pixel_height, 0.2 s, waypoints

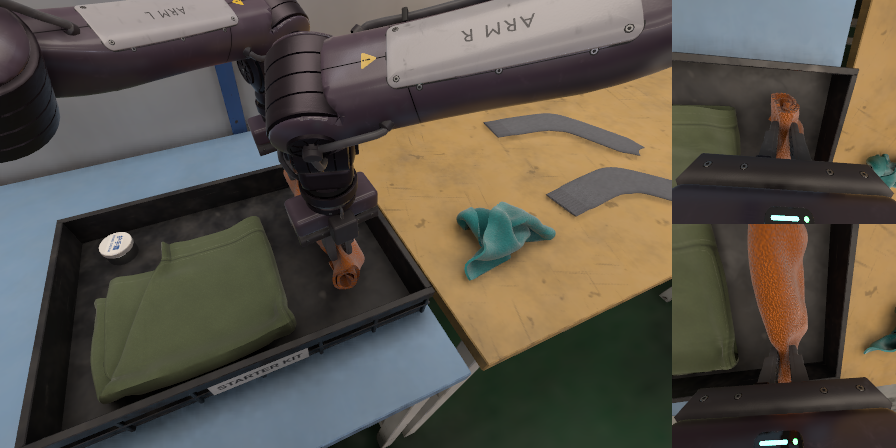R 5 407 303, 10 99 6, 91 -11 40, 14. L -74 407 487, 11 99 4, 92 -12 37, 14. Base. Head 0 49. Camera 524, 0 76 65, 100 0 0

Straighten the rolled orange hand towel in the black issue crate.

R335238147500500499498 L292158147499498504498 B500500500 E504500
